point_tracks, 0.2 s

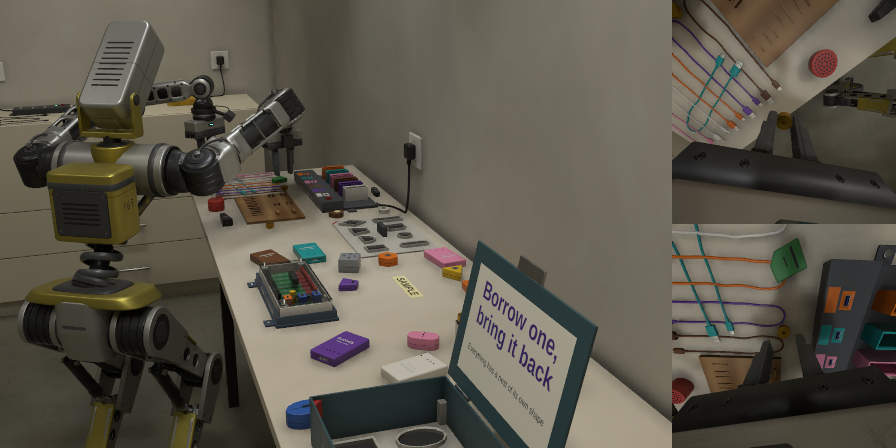R -155 -159 2388, 3 95 31, 87 -18 46, 33. L -364 -178 2278, 3 95 30, -62 25 -74, 20. Base. Camera 1430, -3 -95 -30
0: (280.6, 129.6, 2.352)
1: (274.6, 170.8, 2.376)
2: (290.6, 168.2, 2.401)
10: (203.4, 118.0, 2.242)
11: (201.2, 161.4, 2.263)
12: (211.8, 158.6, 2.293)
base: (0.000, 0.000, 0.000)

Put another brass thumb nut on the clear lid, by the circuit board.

0: (280.6, 129.7, 2.352)
1: (274.6, 170.9, 2.376)
2: (290.6, 168.3, 2.401)
10: (203.3, 117.9, 2.241)
11: (203.9, 160.7, 2.270)
12: (209.1, 159.3, 2.285)
